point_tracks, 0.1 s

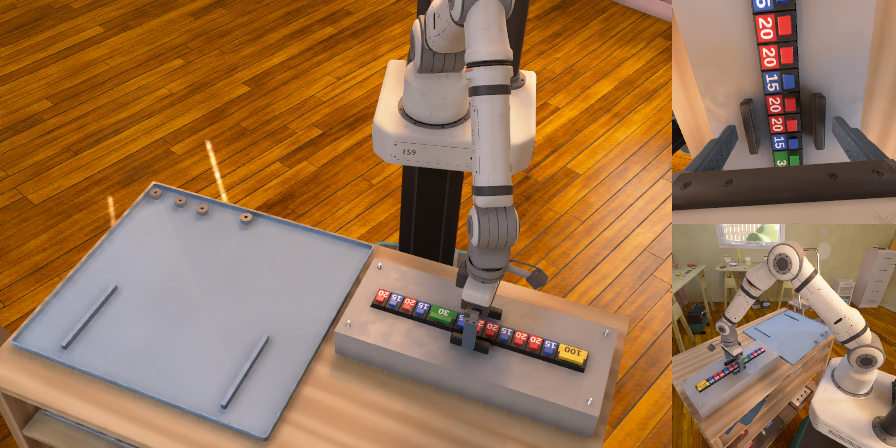R 252 166 1438, 1 73 68, -39 63 -67, 110. Base. Camera 2003, -2 -73 -68
0: (484.9, 269.8, 1.356)
1: (487.1, 291.5, 1.482)
2: (466.8, 343.5, 1.395)
base: (0.000, 0.000, 0.000)

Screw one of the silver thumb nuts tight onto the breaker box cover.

0: (479.5, 255.8, 1.344)
1: (479.3, 286.3, 1.456)
2: (464.8, 322.0, 1.396)
